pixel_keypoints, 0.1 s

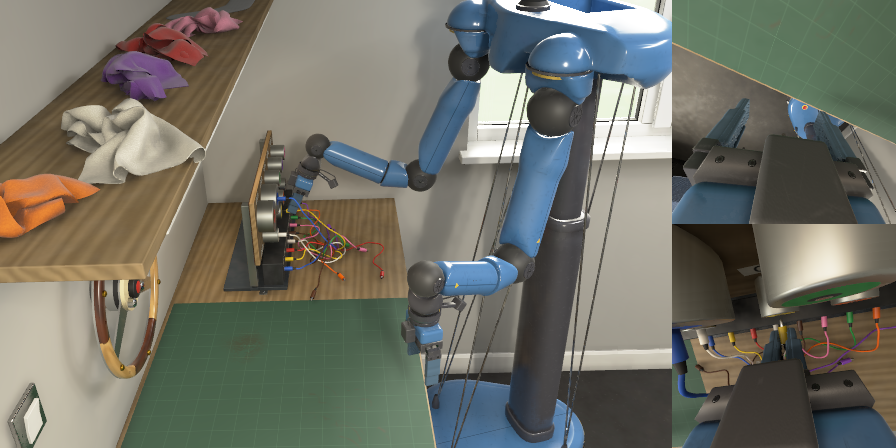R -136 -51 2093, -37 82 45, 0 -48 88, 11. L 190 308 1463, 3 88 48, -26 -45 85, 94. Base. Camera 1958, -3 -88 -48

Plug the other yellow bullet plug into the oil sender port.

R469426500456477502456472498 L586641500 B500500500
